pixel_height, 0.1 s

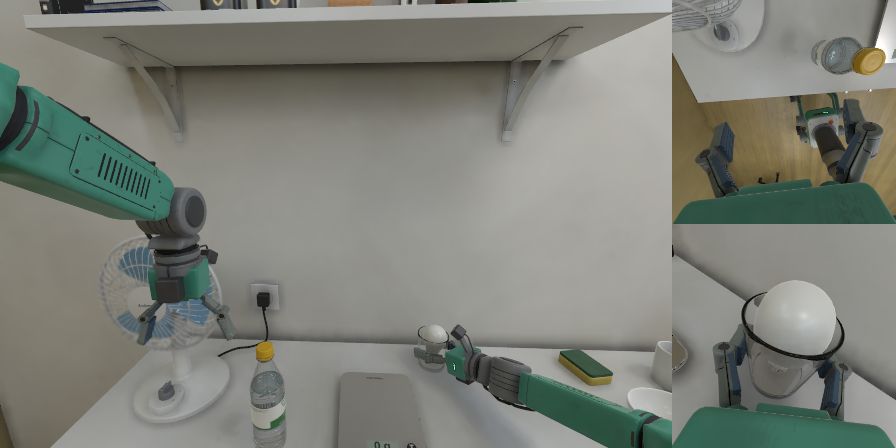R 253 511 701, -50 25 83, 86 0 52, 75. L -246 299 432, 0 100 0, 100 0 8, 116. Base. Camera 558, 0 23 97, 100 0 0

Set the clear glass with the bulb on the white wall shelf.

R429339072500500500491 L188338260500500500500 B500500500
